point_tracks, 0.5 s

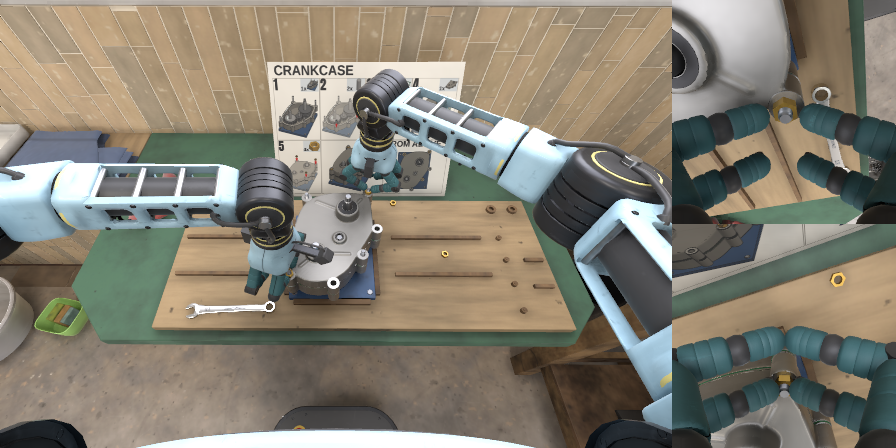R 75 -82 667, 2 50 87, 95 25 -17, 0, tips 19 -7 110, 19 8 110, -19 11 108, -19 -11 108. L -101 87 552, -8 55 83, -29 78 -55, 16, tips 19 16 109, 19 -16 108, -19 -16 109, -19 17 109. Base. Head 0 55. Camera 606, 0 -57 -82
0: (374.4, 145.1, 0.563)
1: (365.0, 184.1, 0.668)
2: (374.0, 186.2, 0.665)
3: (0.019, -0.007, 0.110)
4: (0.019, 0.008, 0.110)
5: (-0.019, 0.011, 0.108)
6: (-0.019, -0.011, 0.108)
10: (272.4, 237.2, 0.453)
11: (274.4, 280.6, 0.542)
12: (282.3, 263.1, 0.562)
13: (0.019, 0.016, 0.109)
14: (0.019, -0.016, 0.108)
15: (-0.019, -0.016, 0.109)
16: (-0.019, 0.017, 0.109)
base: (0.000, 0.000, 0.000)
head: (0.000, 0.961)

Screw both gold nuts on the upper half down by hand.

0: (376.5, 147.8, 0.564)
1: (368.2, 184.7, 0.672)
2: (378.3, 191.5, 0.661)
3: (0.019, -0.014, 0.109)
4: (0.019, 0.015, 0.109)
5: (-0.019, 0.015, 0.109)
6: (-0.019, -0.015, 0.109)
10: (272.7, 237.5, 0.453)
11: (274.5, 281.0, 0.542)
12: (282.6, 263.1, 0.563)
13: (0.019, 0.016, 0.108)
14: (0.019, -0.016, 0.109)
head: (0.002, 0.961)
